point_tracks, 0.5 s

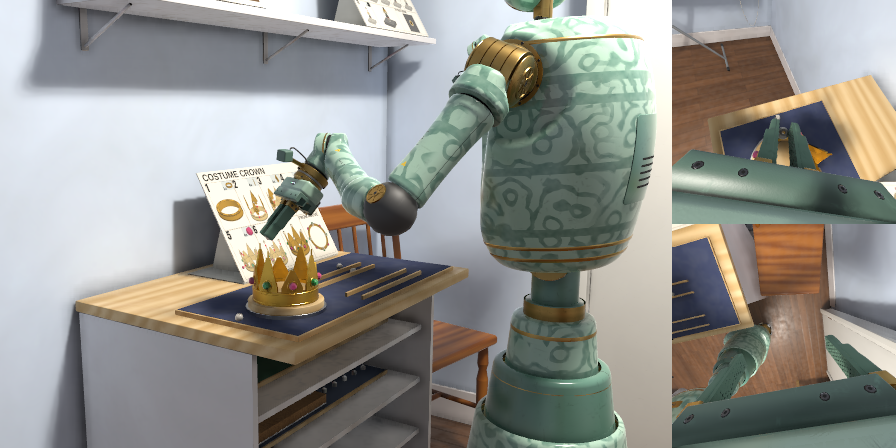R 408 -271 2016, 0 99 17, 54 -14 83, 110. L -133 16 1428, -60 78 -17, -45 -15 88, 14. Base. Camera 438, 0 -99 -17
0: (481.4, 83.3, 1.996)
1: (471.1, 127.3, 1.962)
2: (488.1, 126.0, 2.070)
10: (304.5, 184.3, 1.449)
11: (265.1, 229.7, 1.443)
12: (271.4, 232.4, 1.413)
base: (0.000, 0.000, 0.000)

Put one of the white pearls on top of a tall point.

0: (481.3, 83.3, 1.996)
1: (471.0, 127.4, 1.962)
2: (488.1, 126.1, 2.071)
10: (304.1, 188.2, 1.451)
11: (266.1, 234.2, 1.438)
12: (269.9, 235.8, 1.420)
